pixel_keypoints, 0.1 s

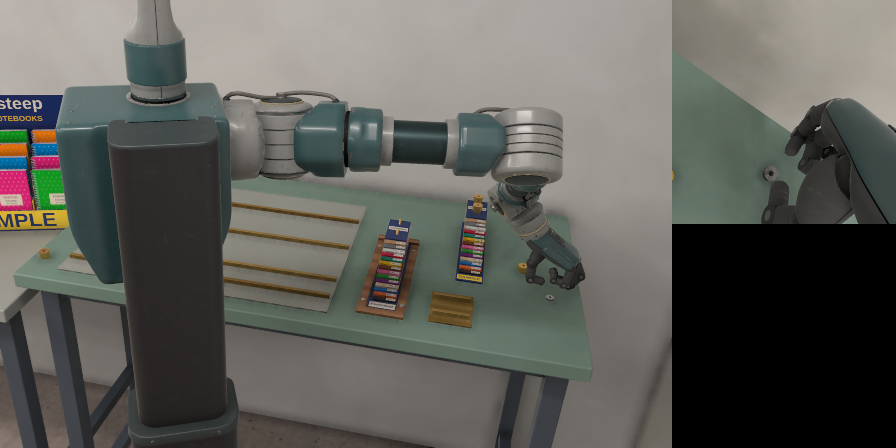R 419 126 1374, -5 88 47, 98 14 -17, 15, tips 17 26 106, 17 67 107, 6 43 74, -10 40 66, -22 39 60. Base. Camera 768, 4 -88 -48

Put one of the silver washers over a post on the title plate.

R725520501702596502723601502t500500500i499500500m500500500r500500500l500500500 B500500500
